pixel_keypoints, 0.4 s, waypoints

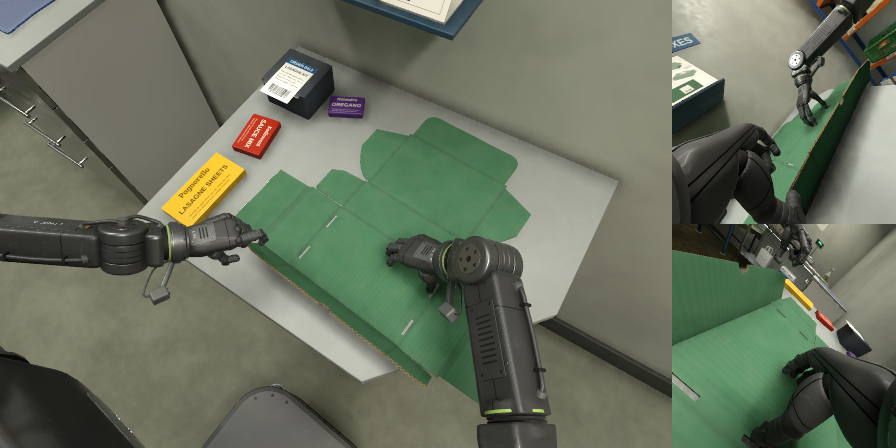R 138 91 773, 7 44 90, -79 -52 32, 75, tips 17 -2 105, 18 83 105, 3 88 105, -10 83 102, -23 83 88. L -147 48 743, 48 28 83, -82 48 31, 30, tips 13 -10 91, 13 -68 91, 5 -37 63, -8 -34 56, -18 -33 50. Base. Camera 751, -8 -46 -89

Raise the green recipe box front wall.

R580539523593595521557559516t487503500i499500500m498486502r500500500l500500500 L368508504408545503427528505t500500500i500501500m500500500r500500500l500500500 B500500500
